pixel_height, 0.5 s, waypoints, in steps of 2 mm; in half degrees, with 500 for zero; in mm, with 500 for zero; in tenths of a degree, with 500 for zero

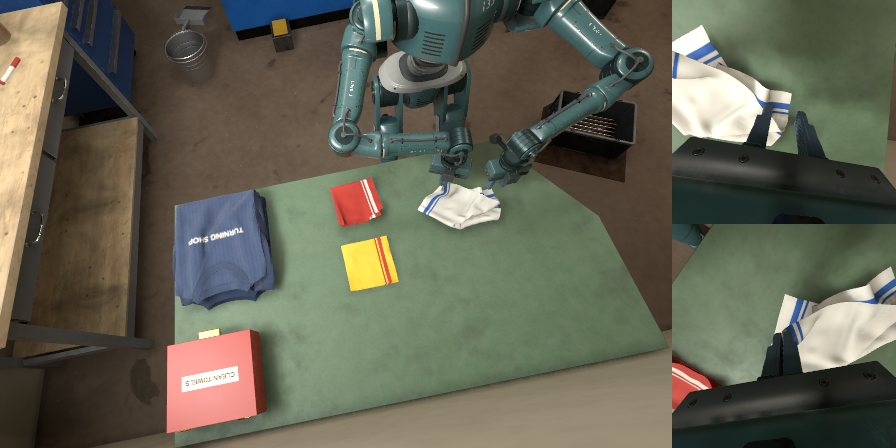R 264 979 542, 1 100 0, 96 -1 -28, 2. L 423 981 527, 1 100 0, 99 -1 16, 31. Base. Camera 1843, -7 92 38, 100 8 0

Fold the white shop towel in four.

R443181432500500500498 L490188413500500500500 B500500500
